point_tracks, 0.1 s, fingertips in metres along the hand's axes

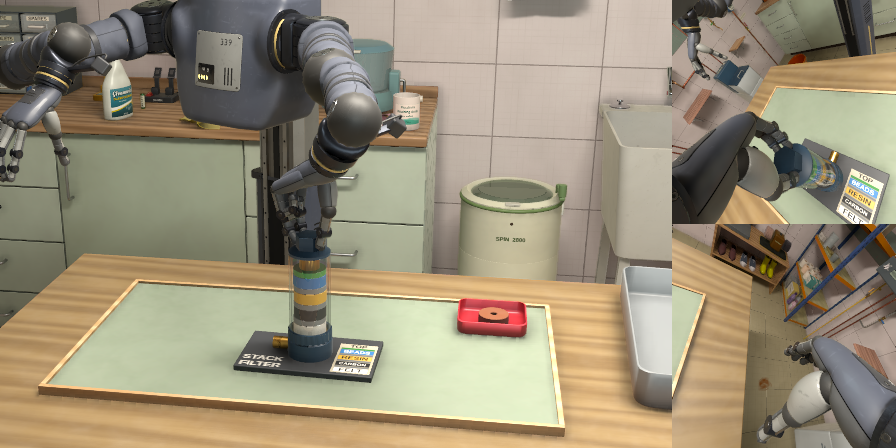R -510 -98 1664, 0 95 33, -58 26 -77, 96, tips 15 -12 123, 21 106 124, 4 106 125, -13 107 122, -28 104 102. L -39 19 1435, -1 95 32, 69 23 -68, 29, tips 15 -24 124, 23 -69 126, 5 -68 126, -10 -43 56, -22 -42 51. Base. Camera 693, 0 -95 -33
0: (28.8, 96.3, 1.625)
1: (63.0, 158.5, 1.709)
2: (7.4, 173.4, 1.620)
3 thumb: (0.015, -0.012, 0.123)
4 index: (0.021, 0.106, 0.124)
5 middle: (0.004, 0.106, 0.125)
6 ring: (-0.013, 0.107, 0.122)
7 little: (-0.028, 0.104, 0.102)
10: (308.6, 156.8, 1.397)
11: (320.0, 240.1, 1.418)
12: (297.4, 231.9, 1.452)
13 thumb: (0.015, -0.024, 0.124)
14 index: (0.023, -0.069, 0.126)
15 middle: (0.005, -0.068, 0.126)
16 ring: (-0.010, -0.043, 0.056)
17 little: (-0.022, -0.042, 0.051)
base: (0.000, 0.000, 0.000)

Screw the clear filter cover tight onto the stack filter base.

0: (29.0, 96.7, 1.624)
1: (63.1, 158.9, 1.708)
2: (7.5, 173.9, 1.619)
10: (308.7, 159.0, 1.397)
11: (317.9, 240.9, 1.424)
12: (301.1, 235.1, 1.448)
13 thumb: (0.015, -0.026, 0.124)
14 index: (0.023, -0.068, 0.126)
15 middle: (0.005, -0.067, 0.126)
16 ring: (-0.010, -0.044, 0.056)
